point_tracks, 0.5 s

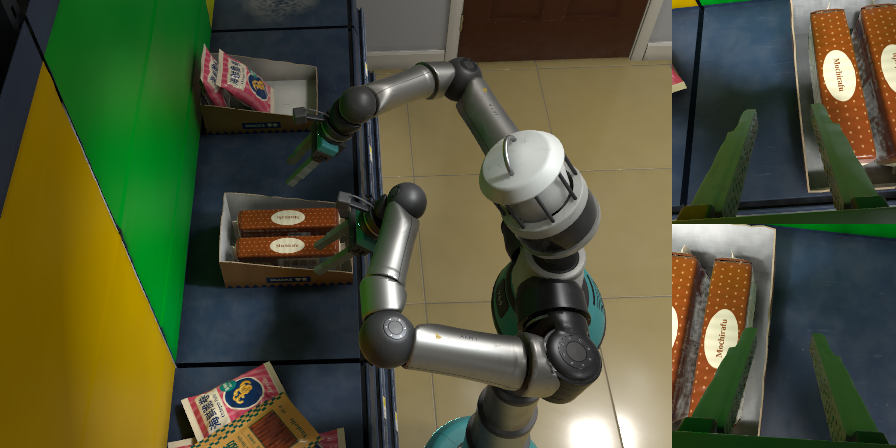R -89 -110 1679, -57 49 66, -2 -81 58, 45. L -29 63 1566, -67 44 60, -2 -81 58, 45. Camera 2643, -3 -58 -81
0: (324.4, 136.4, 1.599)
1: (291.6, 181.6, 1.660)
2: (292.0, 156.9, 1.698)
10: (363.2, 228.2, 1.494)
11: (319.9, 241.6, 1.585)
12: (320.0, 270.2, 1.546)

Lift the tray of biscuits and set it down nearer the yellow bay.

0: (345.6, 113.4, 1.591)
1: (311.9, 166.3, 1.642)
2: (311.9, 129.1, 1.700)
10: (382.7, 228.7, 1.443)
11: (343.1, 237.6, 1.552)
12: (344.2, 282.7, 1.494)
